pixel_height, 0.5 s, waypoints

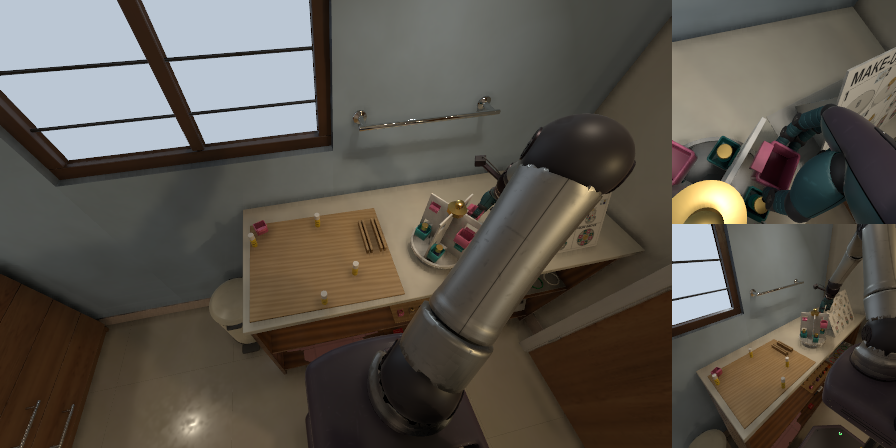R 440 653 551, -29 96 -5, 69 24 68, 42, tips 15 19 124, 24 76 125, 7 76 125, -10 42 56, -22 42 51. Base. Head -11 52. Camera 852, 0 79 61, 100 0 0

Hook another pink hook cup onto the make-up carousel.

R475213193500501499486t501511498i499496499m499495499r500501499l500500500 B500500500 E501500
